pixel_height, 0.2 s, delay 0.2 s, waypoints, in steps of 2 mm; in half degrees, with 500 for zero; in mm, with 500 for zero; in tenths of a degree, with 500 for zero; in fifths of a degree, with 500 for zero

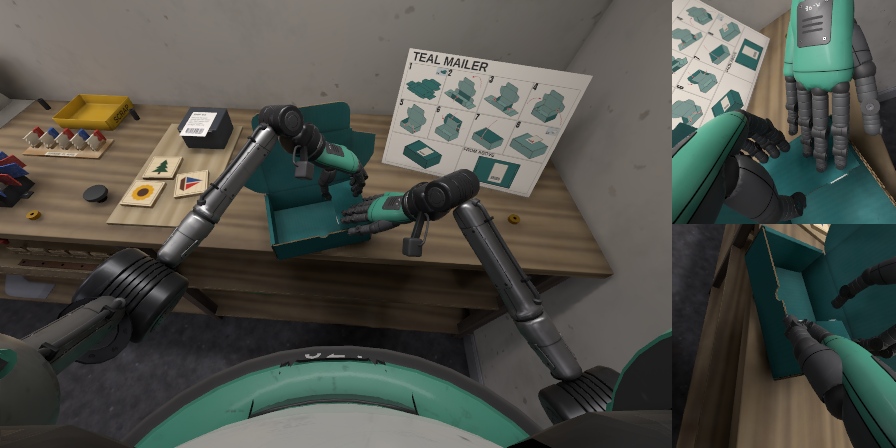R 108 508 313, 16 99 2, -85 13 51, 30, tips 55 104 74, 27 144 97, 4 154 102, -18 142 101, -40 121 88. L 13 466 405, 0 100 -1, -97 0 -25, 48, tips 15 -16 124, 21 -79 126, 4 -80 125, -12 -81 122, -27 -83 109. Base. Head -1 55. Camera 1437, 0 82 57, 100 0 0

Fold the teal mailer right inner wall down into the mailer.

R383236464499500500499t500500500i499499500m501497503r500503496l499502497 L354193477501496500501t500502500i500499500m500501500r500500500l500501500 B500500500
